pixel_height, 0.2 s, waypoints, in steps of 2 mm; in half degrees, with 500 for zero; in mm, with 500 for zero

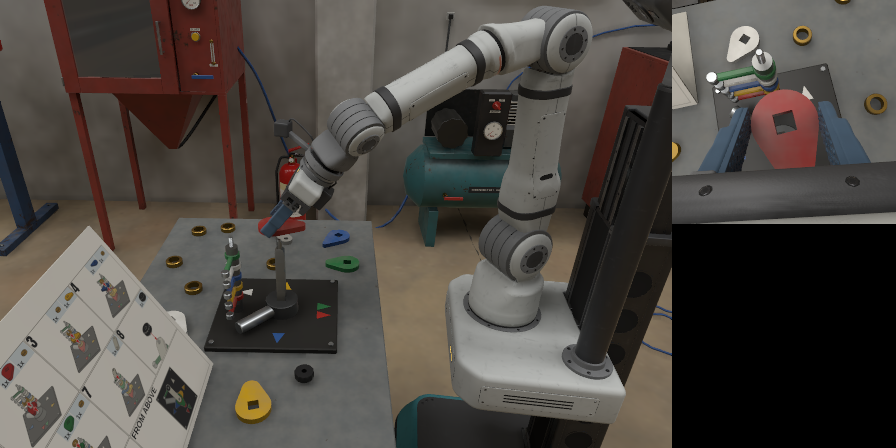R -102 414 773, -61 79 10, 14 -1 99, 53. Camera 1434, 1 48 88, 100 -1 0

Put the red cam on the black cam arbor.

R277222511500504500498
